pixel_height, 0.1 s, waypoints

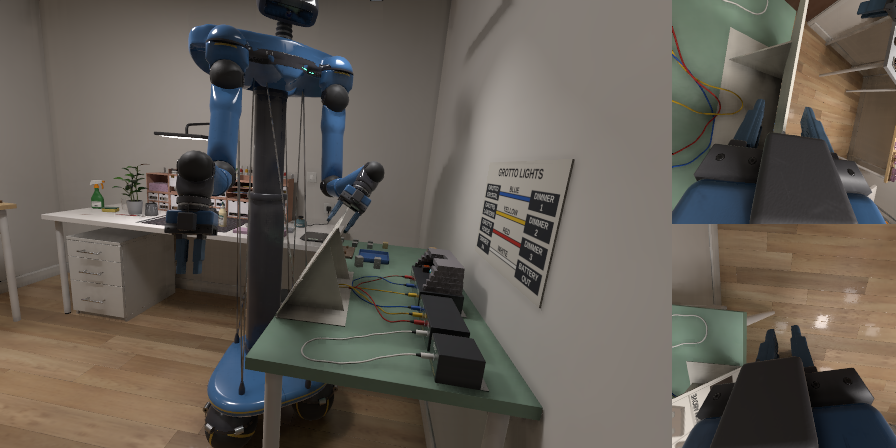R -296 244 616, 6 95 -32, -99 3 -12, 22. L 23 185 941, -48 74 -47, -86 -50 8, 54. Base. Camera 422, 2 20 98, 100 -8 0

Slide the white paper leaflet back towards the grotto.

R189267179500498500500 L338222239500500500455 B500499500
